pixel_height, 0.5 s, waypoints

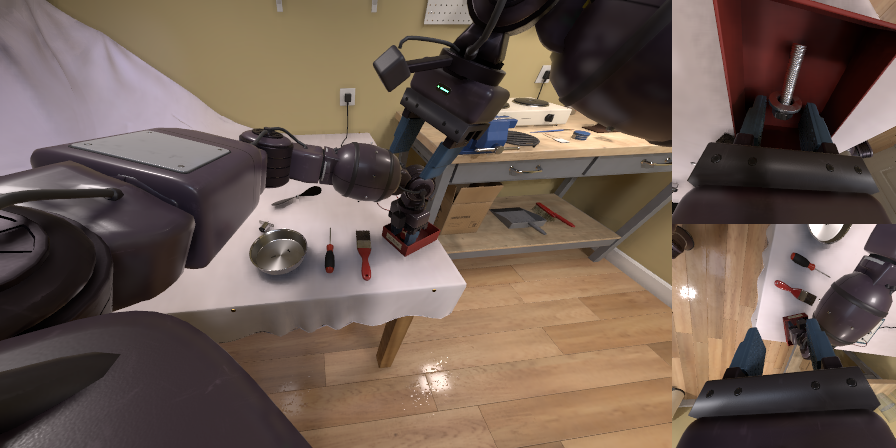R 116 134 304, -25 96 12, -55 -24 80, 52. L 196 450 474, 1 100 0, 52 -1 -85, 42. Camera 473, 0 65 76, 100 0 0

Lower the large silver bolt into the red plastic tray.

R417155339 L406221073
